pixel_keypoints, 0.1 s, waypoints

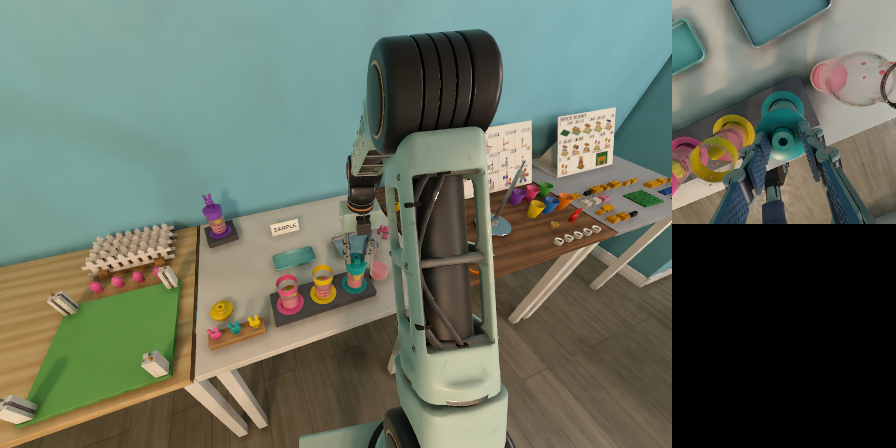R 61 91 768, 1 75 66, 98 -12 13, 37. Base. Camera 739, 0 -75 -66

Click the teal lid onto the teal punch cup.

R522500500508548500530543501 B500500500
